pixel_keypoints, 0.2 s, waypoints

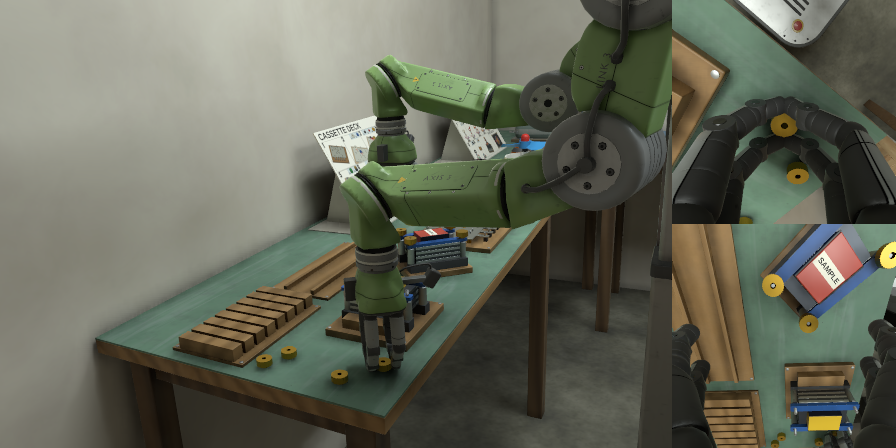R 120 -35 1205, 8 96 28, 86 8 -50, 126, tips 18 -80 143, 18 80 143, -18 80 143, -18 -80 143. L 70 202 880, 8 96 28, 10 27 -96, 0, tips 19 5 146, 18 -5 146, -18 -4 146, -18 5 146. Base. Camera 464, -7 -96 -28

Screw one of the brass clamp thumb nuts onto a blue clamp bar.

R555386500527470499590477502t500500500i500500500m500499500r500501501 L536539501543657499537646504t500478487i500532479m500530480r500470480 B500500500
